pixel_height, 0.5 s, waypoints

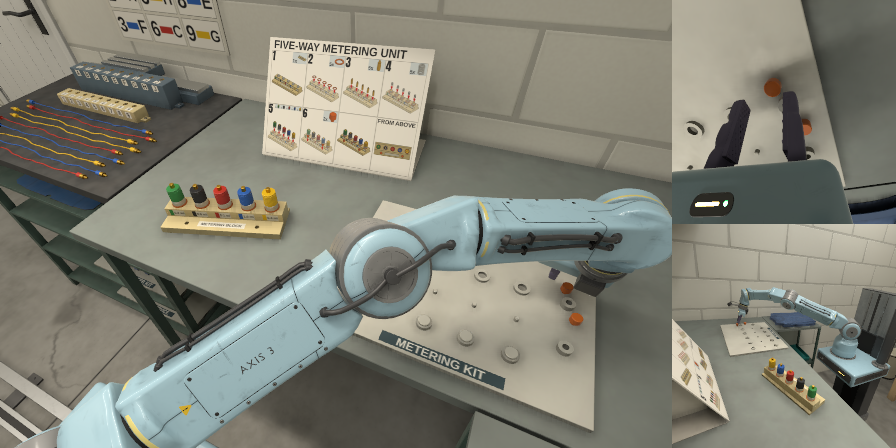R 383 539 381, 19 95 25, 82 -1 -57, 36. Base. Camera 599, -4 70 71, 100 5 0

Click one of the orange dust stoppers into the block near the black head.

R577285044500499500488 B500500500
